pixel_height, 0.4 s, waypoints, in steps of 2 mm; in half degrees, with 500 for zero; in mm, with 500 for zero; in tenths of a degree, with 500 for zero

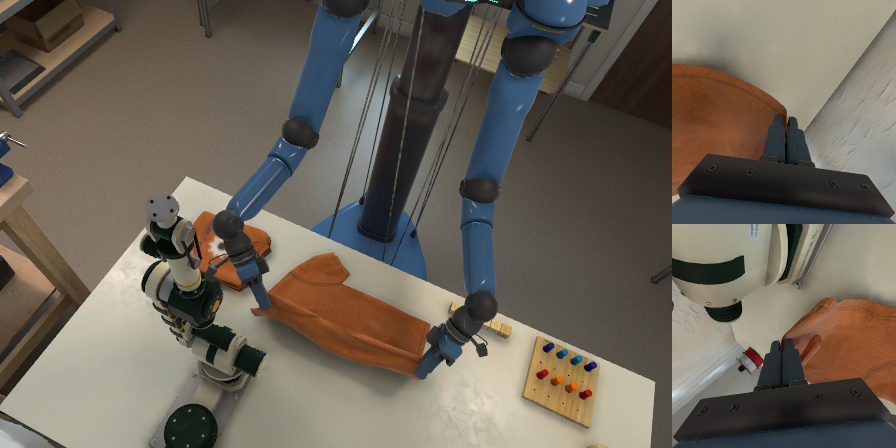R -72 1169 497, 42 68 -60, -10 69 71, 6. L 318 1181 339, -52 70 -49, -15 -64 -76, 7. Base. Camera 2103, 8 84 54, 100 -9 0

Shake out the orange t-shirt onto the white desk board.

R265309446500500500494 L415375439 B500500500
